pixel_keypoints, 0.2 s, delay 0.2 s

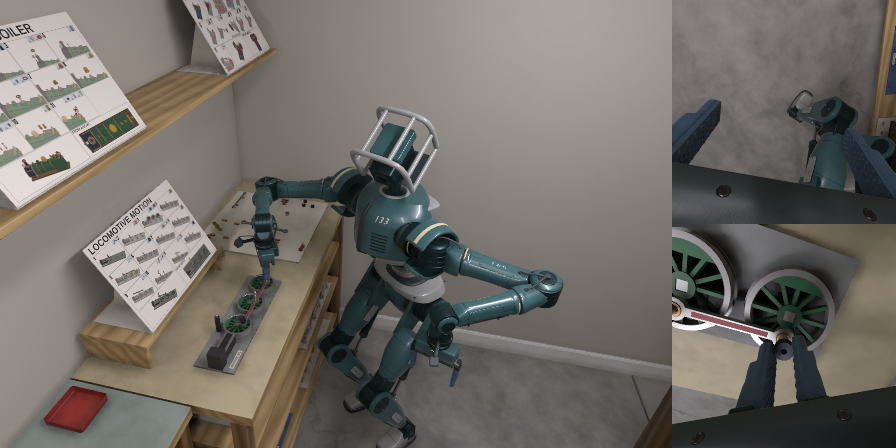R -241 172 1643, -3 84 54, -29 -52 80, 16. L 274 420 1350, -3 84 54, -85 -30 44, 110. Base. Camera 1107, 2 -84 -54

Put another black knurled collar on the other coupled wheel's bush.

R428532501431577504430571499
